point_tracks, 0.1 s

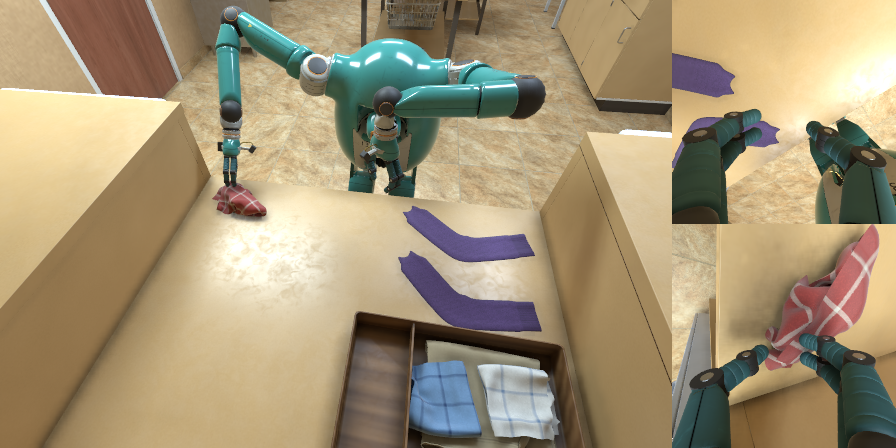R -367 -153 1236, -8 94 33, 10 34 -94, 34, tips 0 -26 145, 12 25 147, -12 25 146. L 131 -123 996, 3 71 71, -61 -54 57, 49, tips 0 34 145, 12 -33 147, -12 -33 147. Base. Camera 878, -5 -64 -77
0: (230.7, 145.4, 1.196)
1: (232.6, 178.1, 1.261)
2: (229.9, 181.5, 1.211)
3: (0.000, -0.026, 0.145)
4: (0.012, 0.025, 0.147)
5: (-0.012, 0.025, 0.146)
10: (383.6, 143.3, 0.912)
11: (372.6, 174.3, 1.016)
12: (389.3, 185.7, 0.977)
13: (0.000, 0.034, 0.145)
14: (0.012, -0.033, 0.147)
15: (-0.012, -0.033, 0.147)
base: (0.000, 0.000, 0.000)

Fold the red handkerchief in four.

0: (230.5, 146.4, 1.196)
1: (232.2, 179.3, 1.257)
2: (229.9, 182.2, 1.214)
3: (0.000, -0.020, 0.144)
4: (0.012, 0.019, 0.146)
5: (-0.012, 0.020, 0.145)
10: (383.6, 143.4, 0.912)
11: (372.5, 174.3, 1.016)
12: (389.3, 185.8, 0.976)
15: (-0.012, -0.032, 0.147)
